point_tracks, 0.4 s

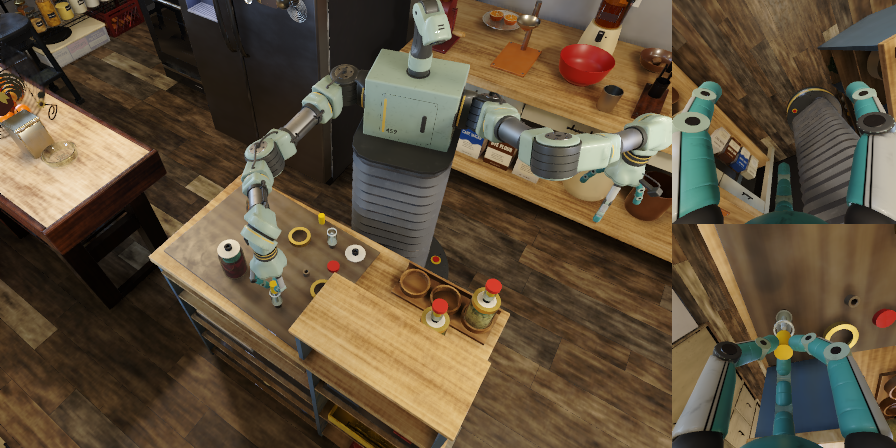R -175 165 1248, 1 62 79, 98 -15 11, 15, tips 0 -15 146, 13 7 146, -15 8 146. L 745 -70 1237, 1 62 79, -58 65 -50, 142, tips 0 82 147, 71 -41 147, -71 -41 147. Base. Camera 1221, -1 -62 -79
0: (266.5, 258.4, 1.154)
1: (265.8, 283.5, 1.246)
2: (278.5, 281.4, 1.250)
3: (0.000, -0.015, 0.146)
4: (0.013, 0.007, 0.146)
5: (-0.015, 0.008, 0.146)
10: (626.8, 166.3, 1.142)
11: (596.6, 216.3, 1.196)
12: (613.0, 179.9, 1.277)
13: (0.000, 0.082, 0.147)
14: (0.071, -0.041, 0.147)
15: (-0.071, -0.041, 0.147)
base: (0.000, 0.000, 0.000)

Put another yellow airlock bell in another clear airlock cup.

0: (266.4, 258.9, 1.159)
1: (268.4, 283.4, 1.252)
2: (275.7, 282.2, 1.254)
3: (0.000, -0.006, 0.141)
4: (0.001, 0.000, 0.139)
5: (-0.003, 0.001, 0.140)
10: (626.7, 166.3, 1.142)
11: (596.6, 216.3, 1.196)
12: (613.0, 179.9, 1.277)
